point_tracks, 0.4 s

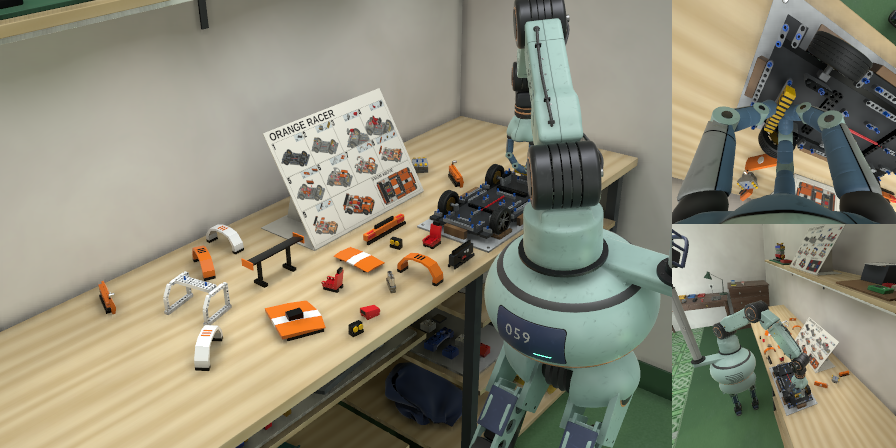R 492 -147 2115, 8 86 50, -71 41 -58, 5, tips 0 -17 146, 6 5 144, -5 5 145. Base. Camera 928, -5 -89 -45
0: (525.1, 124.4, 2.055)
1: (526.4, 165.1, 2.123)
2: (520.8, 168.6, 2.108)
3: (0.000, -0.017, 0.146)
4: (0.006, 0.005, 0.144)
5: (-0.005, 0.005, 0.145)
base: (0.000, 0.000, 0.000)

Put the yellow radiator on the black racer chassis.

0: (526.0, 129.6, 2.062)
1: (527.7, 169.9, 2.130)
2: (521.0, 174.1, 2.112)
3: (0.000, 0.003, 0.136)
4: (-0.014, -0.008, 0.128)
5: (0.017, -0.010, 0.127)
